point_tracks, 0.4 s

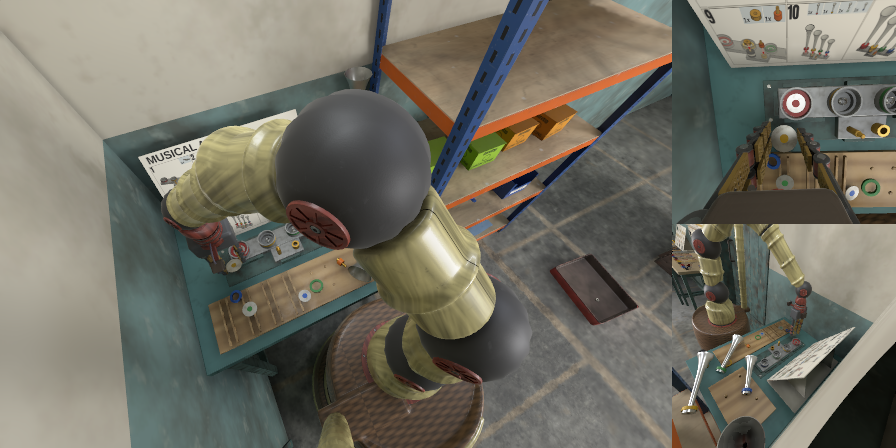R -282 101 750, -4 47 88, 89 -38 24, 41. Camera 774, 0 -51 -86
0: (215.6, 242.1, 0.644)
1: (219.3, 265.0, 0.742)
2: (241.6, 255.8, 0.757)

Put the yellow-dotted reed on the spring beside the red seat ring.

0: (243.6, 216.9, 0.669)
1: (243.7, 239.7, 0.771)
2: (263.9, 231.4, 0.785)
